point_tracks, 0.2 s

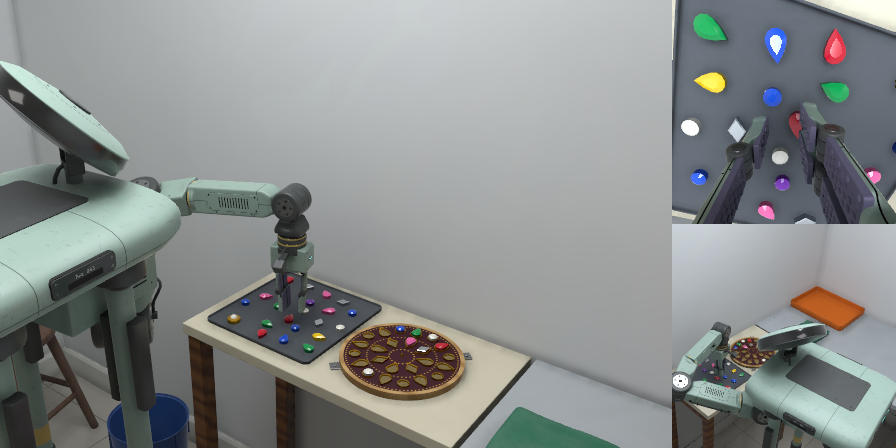R -97 179 1693, -1 92 40, -94 -14 31, 27. Base. Camera 913, 2 -91 -41
0: (291.4, 254.2, 1.645)
1: (301.7, 303.8, 1.686)
2: (282.4, 300.1, 1.700)
base: (0.000, 0.000, 0.000)

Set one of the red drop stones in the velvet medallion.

0: (287.1, 255.7, 1.662)
1: (296.9, 304.7, 1.704)
2: (278.0, 300.9, 1.717)
